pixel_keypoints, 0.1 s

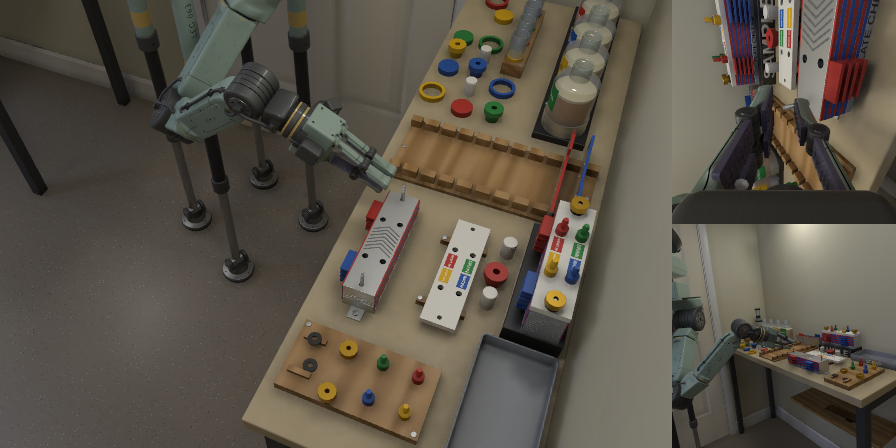R 69 -75 1057, 83 55 13, -41 42 81, 20. Base. Camera 889, -1 -62 -78

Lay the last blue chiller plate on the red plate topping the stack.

R509349475573412489558427488 B500500500
